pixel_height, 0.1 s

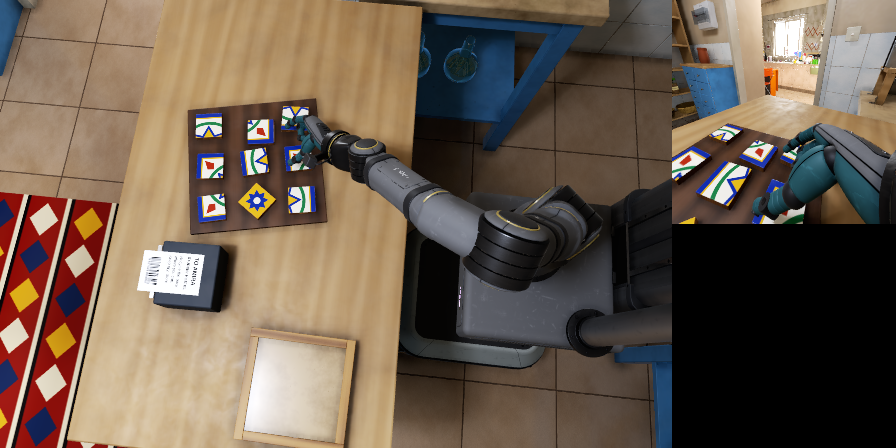R -102 966 429, -68 73 -7, -10 0 99, 45, tips 13 0 105, 13 79 106, 5 37 63. Base. Camera 1032, -1 97 26, 100 1 0

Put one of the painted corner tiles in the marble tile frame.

R298150049500499500499t500500500m500500500 B500500500
